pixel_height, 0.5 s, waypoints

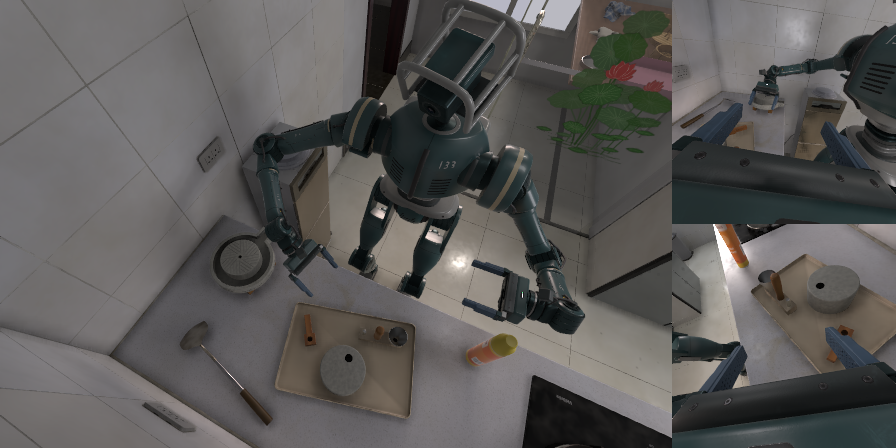R -49 923 368, 60 64 -48, -63 1 -78, 110. L 340 749 287, -90 7 43, 44 11 89, 110. Base. Camera 1101, 0 85 52, 100 0 0

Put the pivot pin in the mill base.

R332291157500500500448 L472282353 B500500500
